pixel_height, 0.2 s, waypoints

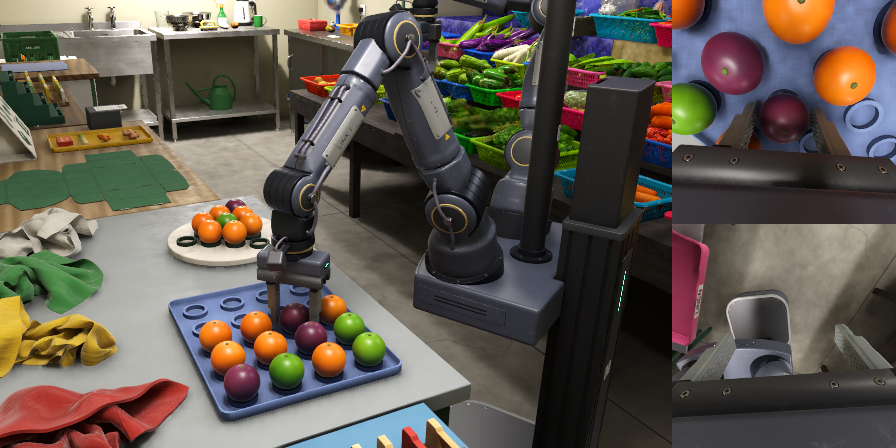R 220 256 1729, 0 100 0, 58 0 81, 110. L -67 554 967, 0 100 0, -95 0 32, 58. Base. Camera 586, 0 37 93, 100 0 0

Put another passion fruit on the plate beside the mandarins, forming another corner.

R420068330 L294317032500500500497 B500500500
